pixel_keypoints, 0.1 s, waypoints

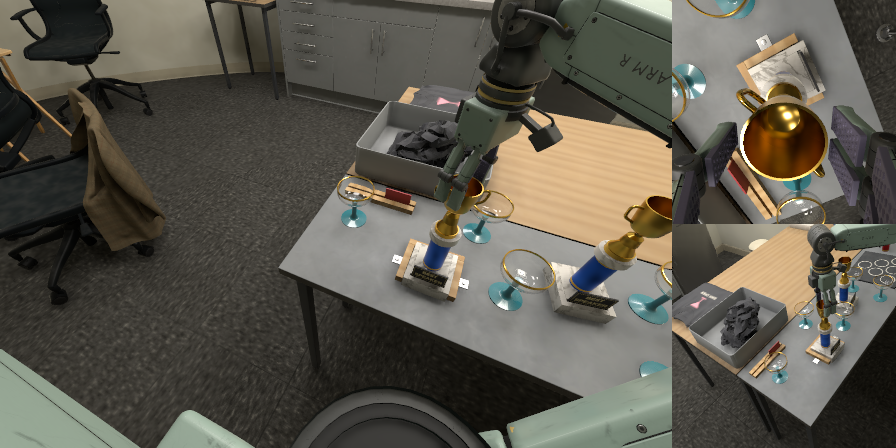R 214 -63 494, 0 68 74, -80 44 -41, 69. Base. Camera 1338, 0 -67 -74

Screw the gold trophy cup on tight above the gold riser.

R660323467643413481616450464 B500500500
